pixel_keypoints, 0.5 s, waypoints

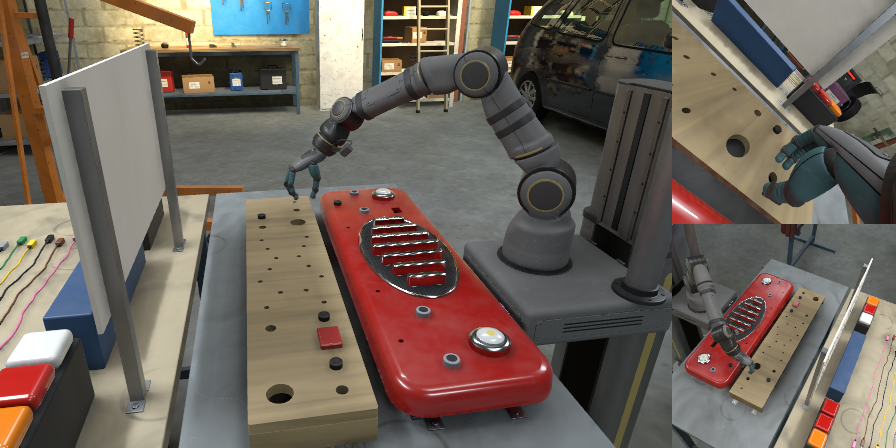R -77 -72 1192, 1 91 41, -100 4 -6, 28, tips 13 19 105, 18 59 105, 4 60 106. Base. Camera 1374, 0 -91 -41

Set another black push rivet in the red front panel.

R422396479436470476414469483t500500500i500500500m500500500
